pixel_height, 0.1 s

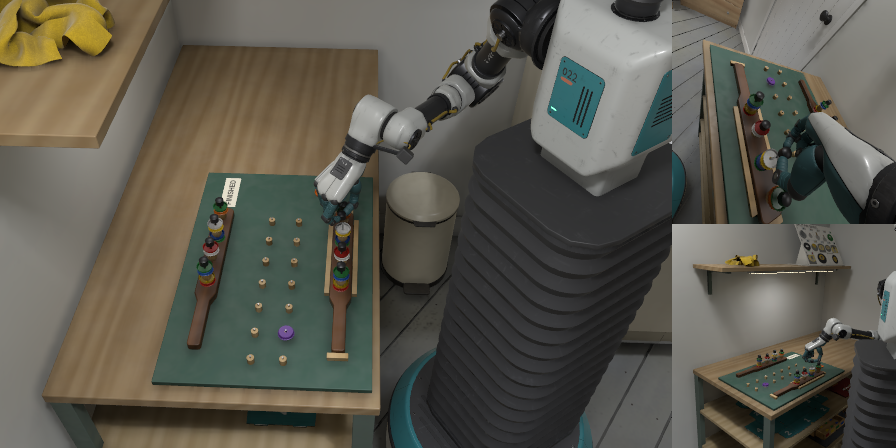R 12 948 955, 0 100 0, -71 0 -71, 5, tips 18 33 106, 18 61 108, 6 45 63, -10 42 56, -22 42 51. Base. Camera 1048, 0 71 70, 100 0 0

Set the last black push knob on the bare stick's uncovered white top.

R342220094500500500495t500505497i501492496m500500501r500499501l500500500
